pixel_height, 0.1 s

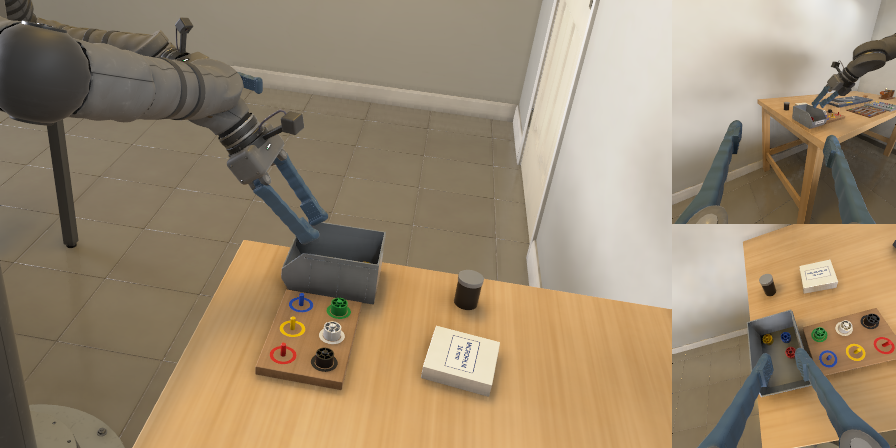R 7 581 948, 63 77 -10, -25 7 -97, 35. L -165 536 1333, 74 7 -67, -68 12 -73, 124. Camera 690, 4 52 85, 100 -8 0

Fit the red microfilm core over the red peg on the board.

R307220105500502499500 L230095154
